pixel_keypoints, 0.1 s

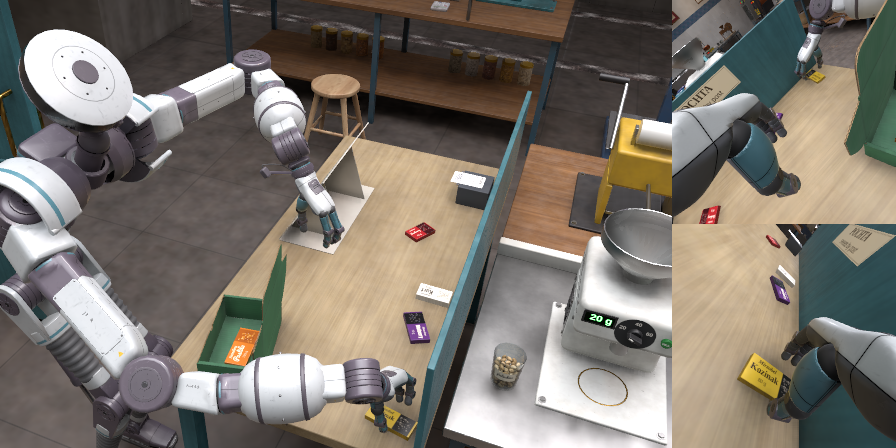R 137 451 1598, 16 83 53, 54 -52 66, 75, tips 21 10 154, 30 106 155, 6 106 155. L -55 27 1839, -3 80 60, -75 -41 51, 71, tips 21 -12 153, 30 -104 155, 6 -104 155. Base. Camera 2135, 3 -80 -60

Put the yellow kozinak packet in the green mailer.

R547731510545803511562764508t500504500i500495500m500495500 L480460500466502501492524499t500500500i500500500m500500499 B500500500
